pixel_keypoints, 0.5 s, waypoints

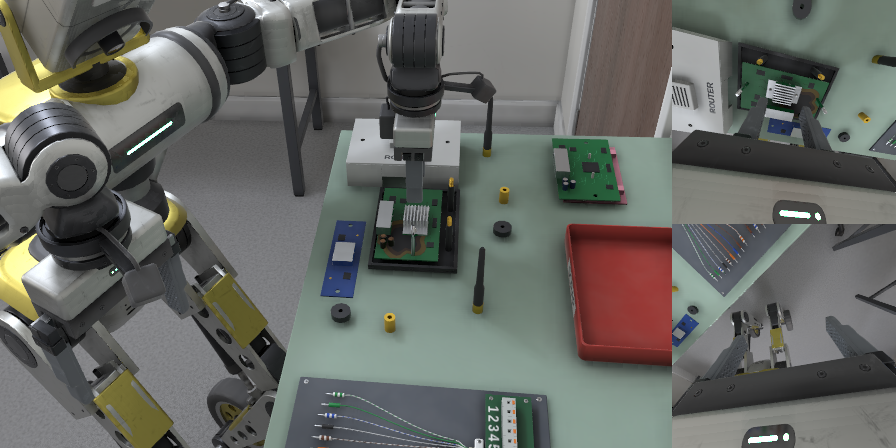R -186 106 678, 7 75 66, -56 58 -59, 110. L 108 -59 1016, 7 75 65, -15 66 -74, 46. Base. Camera 725, -7 -75 -66

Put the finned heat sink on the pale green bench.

L578371536577500534580456533 B500500500
